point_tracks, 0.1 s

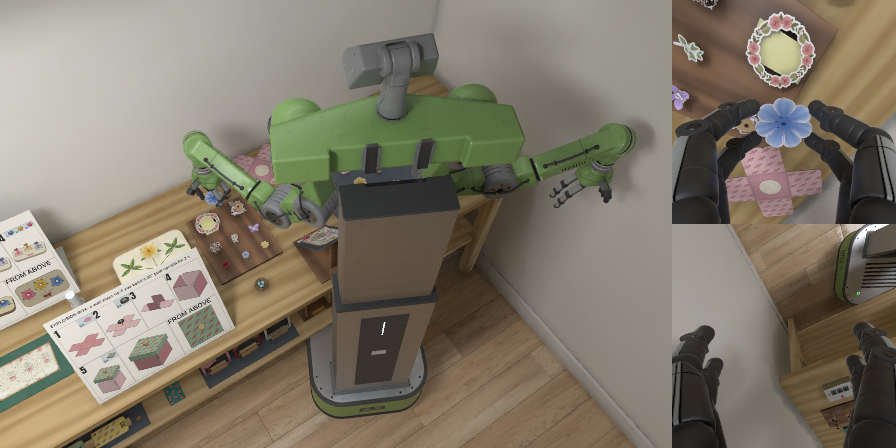R 713 -80 1657, 0 54 84, -99 10 -6, 126, tips 18 -74 147, 18 74 147, -18 74 147, -18 -74 147. L -399 -89 1844, 0 54 84, -87 -41 27, 45, tips 18 30 147, 18 -31 147, -18 -31 147, -18 30 147. Base. Camera 1602, 0 -54 -84
0: (595.1, 170.4, 1.556)
1: (603.3, 193.3, 1.662)
2: (555.0, 198.2, 1.653)
3: (0.018, -0.074, 0.147)
4: (0.018, 0.074, 0.147)
5: (-0.018, 0.074, 0.147)
6: (-0.018, -0.074, 0.147)
10: (205.1, 173.0, 1.743)
11: (204.3, 191.6, 1.852)
12: (220.4, 199.6, 1.835)
13: (0.018, 0.030, 0.147)
14: (0.018, -0.031, 0.147)
15: (-0.018, -0.031, 0.147)
16: (-0.018, 0.030, 0.147)
base: (0.000, 0.000, 0.000)

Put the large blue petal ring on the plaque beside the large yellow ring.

0: (595.0, 170.4, 1.556)
1: (603.2, 193.3, 1.662)
2: (554.9, 198.1, 1.653)
10: (191.3, 184.1, 1.724)
11: (191.2, 202.4, 1.833)
12: (206.9, 210.5, 1.816)
13: (0.018, 0.029, 0.147)
14: (0.018, -0.030, 0.147)
15: (-0.018, -0.030, 0.147)
